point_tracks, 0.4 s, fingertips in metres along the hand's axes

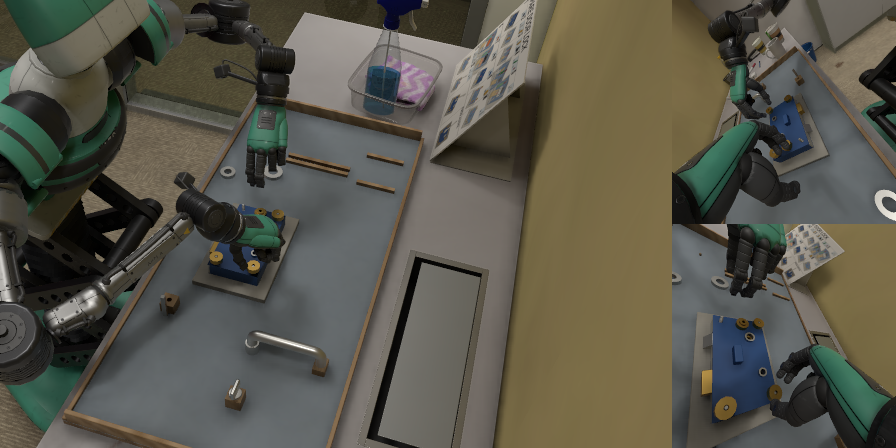R -149 64 1313, -7 69 72, 82 -37 43, 30, tips 15 24 125, 24 69 126, 6 69 125, -10 40 66, -21 39 59. L -153 -107 1436, -6 70 71, 10 -71 70, 48, tips 15 -16 125, 24 -78 125, 6 -78 125, -10 -40 66, -21 -39 60. Base. Camera 1838, 8 -69 -72
0: (253.5, 212.4, 1.226)
1: (242.0, 263.2, 1.302)
2: (265.8, 252.5, 1.324)
3 thumb: (0.015, 0.024, 0.125)
4 index: (0.024, 0.069, 0.126)
5 middle: (0.006, 0.069, 0.125)
6 ring: (-0.010, 0.040, 0.066)
7 little: (-0.021, 0.039, 0.059)
10: (257.7, 121.9, 1.350)
11: (261.8, 158.8, 1.460)
12: (255.9, 180.8, 1.412)
13 thumb: (0.015, -0.016, 0.125)
14 index: (0.024, -0.078, 0.125)
15 middle: (0.006, -0.078, 0.125)
16 ring: (-0.010, -0.040, 0.066)
17 little: (-0.021, -0.039, 0.060)
base: (0.000, 0.000, 0.000)

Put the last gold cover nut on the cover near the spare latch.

0: (253.5, 210.2, 1.223)
1: (242.0, 261.2, 1.299)
2: (265.9, 250.5, 1.321)
3 thumb: (0.015, 0.023, 0.125)
4 index: (0.024, 0.070, 0.126)
7 little: (-0.021, 0.039, 0.060)
10: (282.3, 102.2, 1.385)
11: (275.1, 139.4, 1.492)
12: (286.9, 159.6, 1.451)
